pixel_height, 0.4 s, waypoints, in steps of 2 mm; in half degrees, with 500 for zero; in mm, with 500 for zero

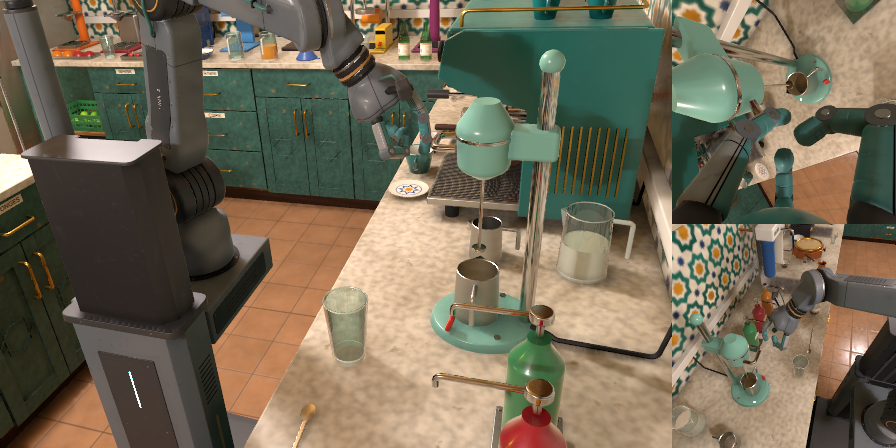R 108 341 854, 59 81 1, -81 59 3, 10, tips 0 0 147, 17 10 109, -16 10 109. Camera 1596, -3 48 88, 100 7 0

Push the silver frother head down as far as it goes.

R451076679502495503501t500499500i500500501m501499500
